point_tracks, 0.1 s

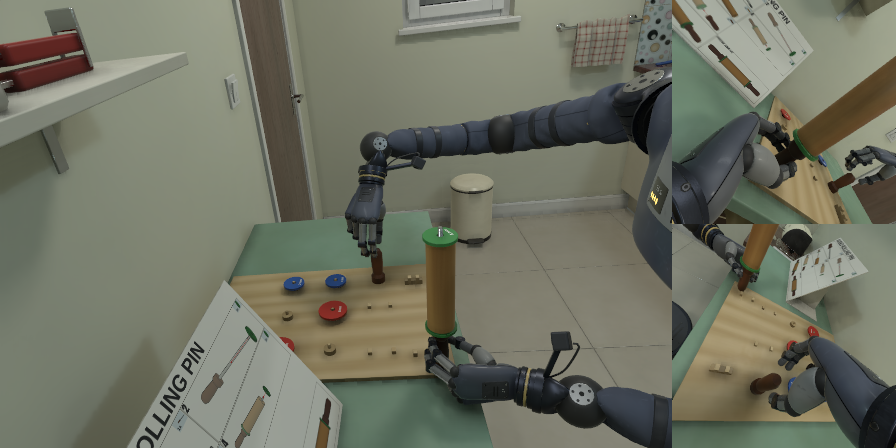R 87 48 1033, 11 88 46, -37 46 -81, 44, tips 15 17 125, 24 76 126, 7 76 125, -10 40 66, -21 39 59. L 184 210 794, -40 -33 86, 91 -26 33, 18, tips 16 -28 124, 24 -61 125, 7 -62 125, -10 -43 56, -22 -42 50. Base. Camera 629, -11 -88 -45
0: (369.4, 196.0, 0.978)
1: (377.5, 237.4, 1.058)
2: (369.0, 251.4, 1.007)
3: (0.015, 0.017, 0.125)
4: (0.024, 0.076, 0.126)
5: (0.007, 0.076, 0.125)
6: (-0.010, 0.040, 0.066)
7: (-0.021, 0.039, 0.059)
10: (487.7, 386.9, 0.691)
11: (449.5, 339.5, 0.800)
12: (431.1, 347.1, 0.788)
13: (0.016, -0.028, 0.124)
14: (0.024, -0.061, 0.125)
15: (0.007, -0.062, 0.125)
16: (-0.010, -0.043, 0.056)
17: (-0.022, -0.042, 0.050)
base: (0.000, 0.000, 0.000)

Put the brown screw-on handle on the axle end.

0: (370.3, 203.4, 0.985)
1: (378.3, 243.9, 1.065)
2: (369.9, 258.1, 1.014)
3: (0.015, 0.018, 0.125)
6: (-0.010, 0.041, 0.066)
7: (-0.021, 0.039, 0.060)
10: (487.6, 388.0, 0.692)
11: (445.8, 342.2, 0.798)
12: (434.6, 346.9, 0.791)
13: (0.014, -0.045, 0.119)
14: (0.022, -0.054, 0.123)
15: (0.006, -0.054, 0.122)
16: (-0.011, -0.043, 0.055)
base: (0.000, 0.000, -0.001)
